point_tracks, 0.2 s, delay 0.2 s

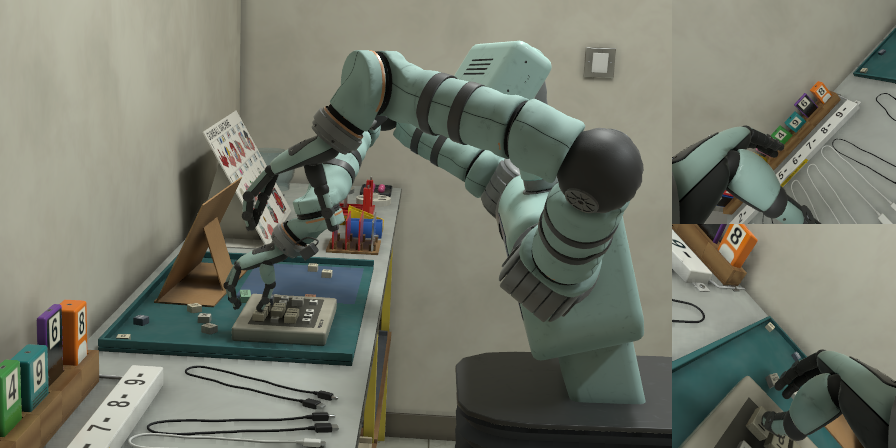R -149 137 1915, -13 97 22, -99 -15 6, 27, tips 12 20 104, 18 59 105, 3 59 105. L -54 -3 1386, -3 98 22, 100 5 -8, 81, tips 13 10 103, 18 -89 104, 3 -90 105. Base. Camera 616, 3 -98 -22
0: (256.0, 235.3, 1.888)
1: (261.2, 305.0, 1.913)
2: (234.4, 300.8, 1.916)
3: (0.012, 0.020, 0.104)
4: (0.018, 0.059, 0.105)
5: (0.003, 0.059, 0.105)
10: (293.3, 124.5, 1.360)
11: (331.8, 222.8, 1.382)
12: (251.1, 219.1, 1.390)
13: (0.013, 0.010, 0.103)
14: (0.018, -0.089, 0.104)
15: (0.003, -0.090, 0.105)
base: (0.000, 0.000, 0.000)

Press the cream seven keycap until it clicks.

0: (256.1, 241.6, 1.891)
1: (261.6, 311.1, 1.916)
2: (234.5, 306.9, 1.919)
3: (0.013, 0.020, 0.104)
5: (0.004, 0.059, 0.105)
10: (293.5, 124.9, 1.359)
11: (332.1, 223.2, 1.382)
12: (251.3, 219.5, 1.389)
